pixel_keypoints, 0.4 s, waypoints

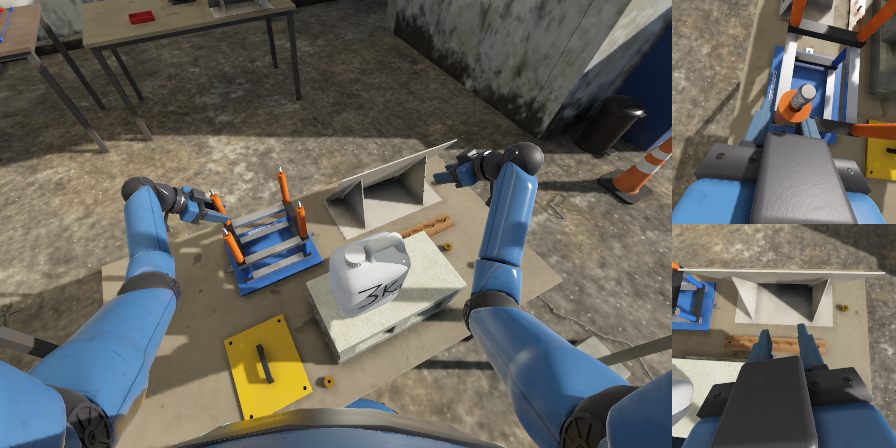R 295 -136 825, -37 -4 93, 79 -54 29, 38. L -340 -33 906, 59 20 78, 44 73 -52, 38. Base. Head 0 54. Camera 910, 0 -58 -81

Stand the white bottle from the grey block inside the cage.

R642415500599432500614416500 L316446418362478432358457433 B500500500
